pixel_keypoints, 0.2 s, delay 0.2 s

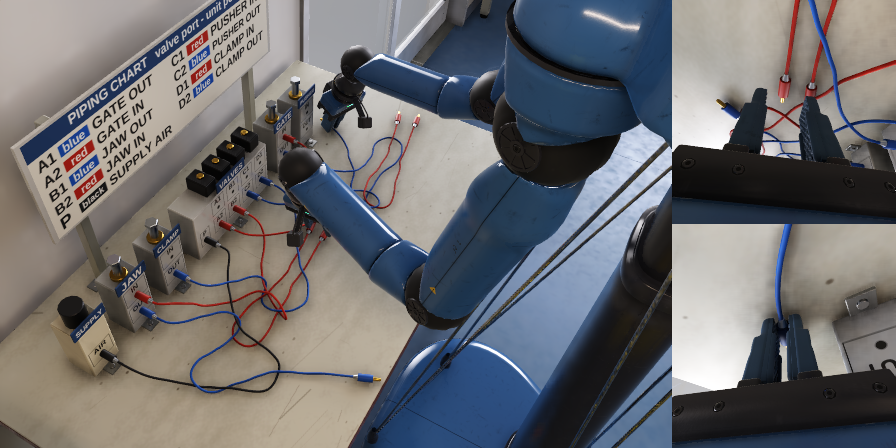R -13 -238 1547, -27 41 87, -74 49 -46, 12. L -31 0 1280, 12 40 91, -88 -38 28, 34. Base. Camera 1030, 4 -65 -76

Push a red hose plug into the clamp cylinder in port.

R512302494501344493492351495 B500500500
